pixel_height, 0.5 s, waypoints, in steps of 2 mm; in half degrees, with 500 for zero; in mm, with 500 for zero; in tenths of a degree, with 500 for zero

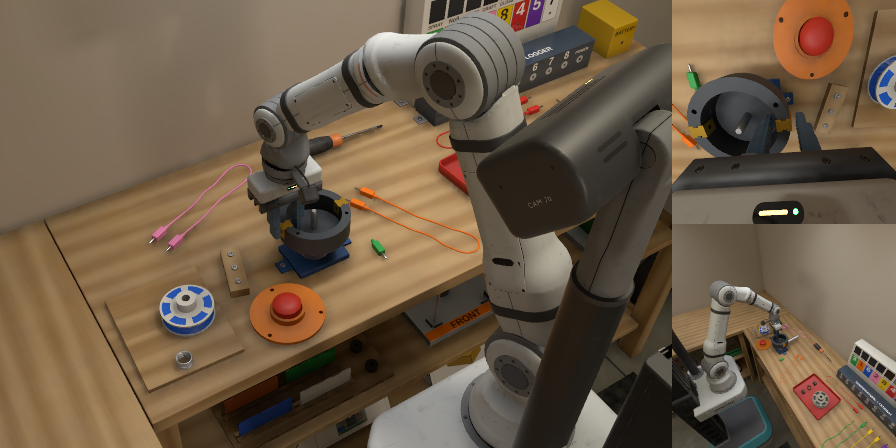R -60 971 961, 0 100 0, -85 0 -53, 30. Base. Camera 1920, 2 71 71, 100 -2 0

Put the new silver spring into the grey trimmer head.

R272221492500500500508 B500500500
